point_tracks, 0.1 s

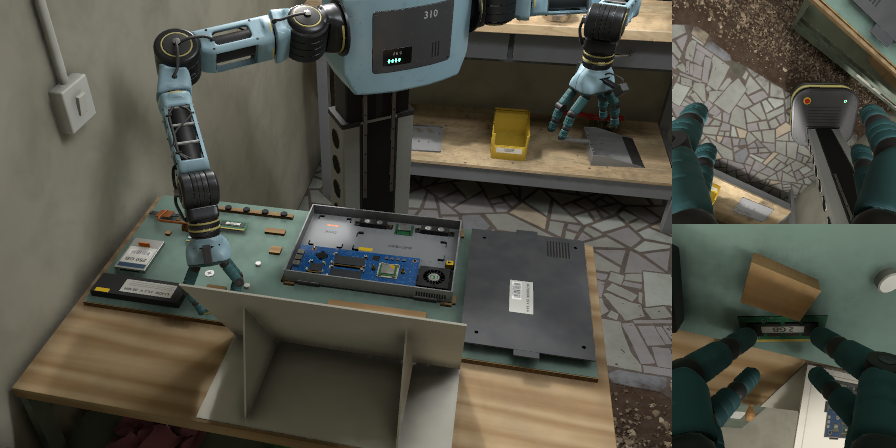R -230 150 1283, 11 97 22, 98 -14 14, 40, tips 19 -28 131, 19 28 131, -19 29 131, -19 -29 131. L 529 -214 1424, 3 80 60, -93 24 -27, 112, tips 19 66 131, 19 -66 131, -19 -66 131, -19 66 131. Base. Camera 925, -3 -80 -60
0: (205.9, 241.1, 1.257)
1: (199.7, 303.7, 1.279)
2: (231.1, 298.8, 1.287)
3: (0.019, -0.028, 0.131)
4: (0.019, 0.028, 0.131)
5: (-0.019, 0.029, 0.131)
6: (-0.019, -0.029, 0.131)
10: (594.4, 69.9, 1.352)
11: (557.1, 128.9, 1.407)
12: (608.3, 116.3, 1.442)
13: (0.019, 0.066, 0.131)
14: (0.019, -0.066, 0.131)
15: (-0.019, -0.066, 0.131)
16: (-0.019, 0.066, 0.131)
base: (0.000, 0.000, 0.000)

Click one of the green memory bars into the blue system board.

0: (205.7, 241.5, 1.257)
1: (201.2, 303.8, 1.280)
2: (229.2, 299.5, 1.287)
3: (0.019, -0.023, 0.131)
4: (0.019, 0.023, 0.131)
5: (-0.019, 0.024, 0.131)
6: (-0.019, -0.024, 0.131)
10: (594.3, 70.0, 1.352)
11: (556.9, 128.9, 1.406)
12: (608.2, 116.4, 1.442)
